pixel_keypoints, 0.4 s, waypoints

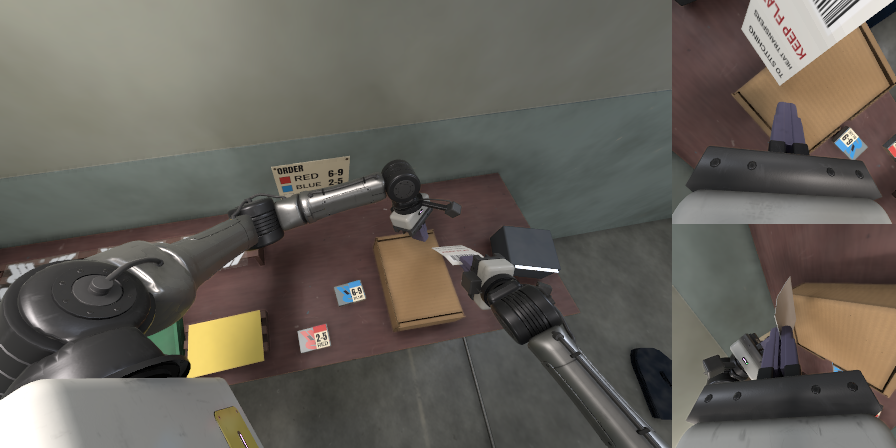R 297 85 615, -6 -36 93, 6 93 36, 0. L 211 27 705, 42 70 58, -63 69 -37, 0. Base. Camera 777, 0 -48 -88

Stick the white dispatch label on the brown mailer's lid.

R623597533595548528595556524 L569462500579521498585509502 B500500500
